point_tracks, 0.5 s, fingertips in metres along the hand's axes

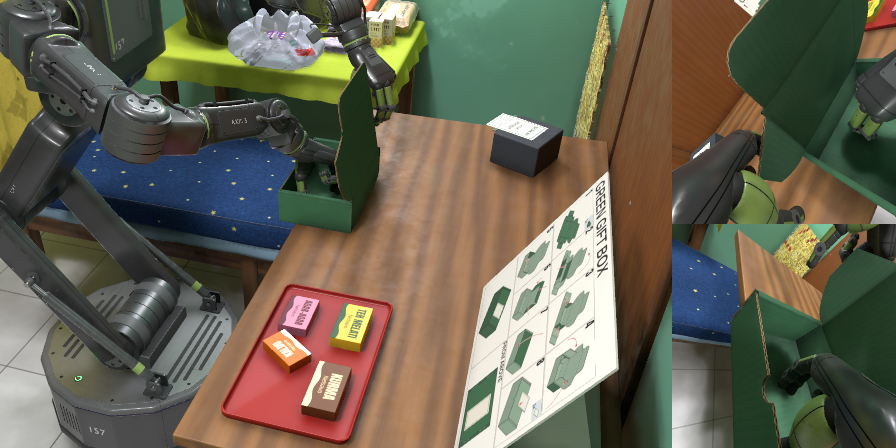R -30 -64 1493, 8 87 48, 81 -34 47, 55, tips 14 11 124, 24 82 125, 7 82 125, -10 40 66, -21 39 59. L 68 -236 1559, -6 80 60, -72 -45 53, 46, tips 15 -16 124, 22 -79 125, 6 -76 125, -10 -40 66, -21 -39 60. Base. Camera 1615, 2 -82 -57
0: (314.6, 137.2, 1.436)
1: (304.9, 197.7, 1.475)
2: (335.2, 186.1, 1.511)
3 thumb: (0.014, 0.011, 0.124)
4 index: (0.024, 0.082, 0.125)
5 middle: (0.007, 0.082, 0.125)
6 ring: (-0.010, 0.040, 0.066)
7 little: (-0.021, 0.039, 0.059)
10: (371.6, 59.8, 1.486)
11: (355.4, 106.5, 1.576)
12: (378.5, 118.0, 1.541)
13 thumb: (0.015, -0.016, 0.124)
14 index: (0.022, -0.079, 0.125)
15 middle: (0.006, -0.076, 0.125)
16 ring: (-0.010, -0.040, 0.066)
17 little: (-0.021, -0.039, 0.060)
base: (0.000, 0.000, 0.000)

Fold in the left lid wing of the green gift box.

0: (312.7, 146.5, 1.444)
1: (301.0, 206.7, 1.481)
2: (333.1, 195.1, 1.519)
3 thumb: (0.021, 0.008, 0.125)
4 index: (0.024, 0.082, 0.126)
5 middle: (0.006, 0.082, 0.125)
6 ring: (-0.010, 0.041, 0.065)
10: (344.2, 66.0, 1.480)
11: (340.2, 120.4, 1.554)
12: (364.1, 123.7, 1.514)
13 thumb: (0.015, -0.017, 0.124)
14 index: (0.024, -0.076, 0.125)
17 little: (-0.021, -0.039, 0.059)
